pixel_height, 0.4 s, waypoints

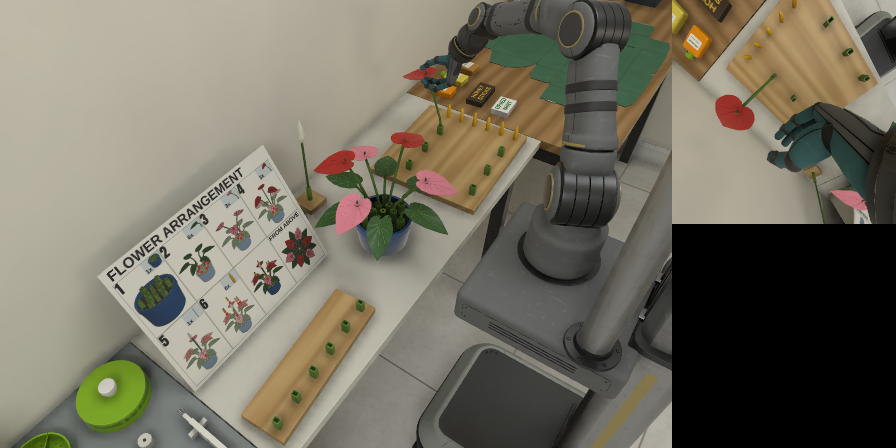R 170 739 1159, -77 37 52, 26 93 -27, 17, tips 12 24 104, 18 54 106, 3 54 105. Base. Camera 980, -5 74 67, 100 7 0

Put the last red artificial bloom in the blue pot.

R428074232498501497499t500501499m500500500 B500500500
